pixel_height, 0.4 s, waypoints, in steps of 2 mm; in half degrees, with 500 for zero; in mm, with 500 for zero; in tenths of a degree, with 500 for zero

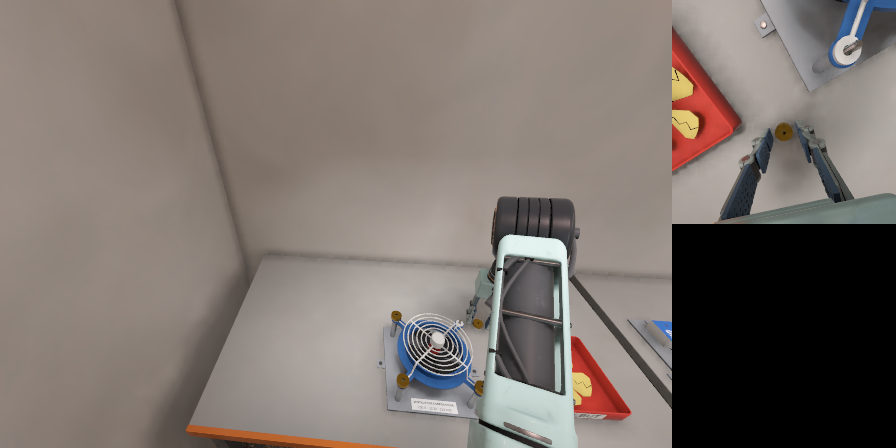R 446 743 521, 0 100 -1, -94 0 35, 42. Base. Camera 1574, 0 59 81, 100 0 0

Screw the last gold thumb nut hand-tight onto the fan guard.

R478320413500500500478 B500500500
